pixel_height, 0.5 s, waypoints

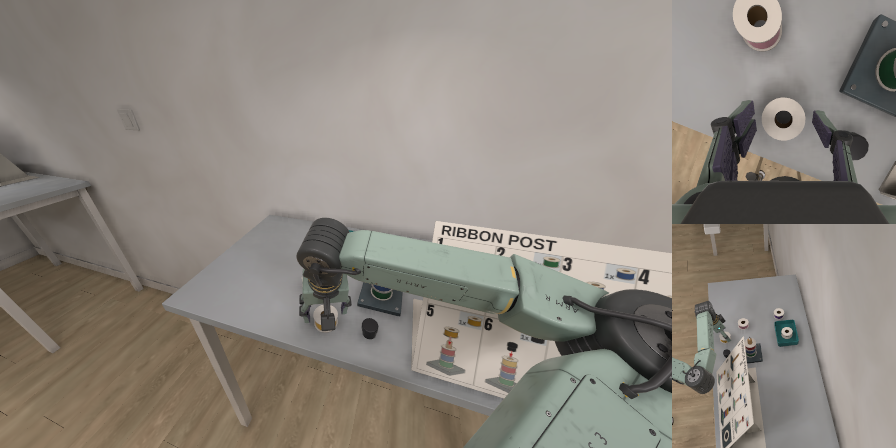R -24 440 362, -3 95 31, 100 0 10, 74. Base. Camera 485, 0 50 87, 100 0 0

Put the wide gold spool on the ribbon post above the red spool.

R324314027500500501500 B500500500
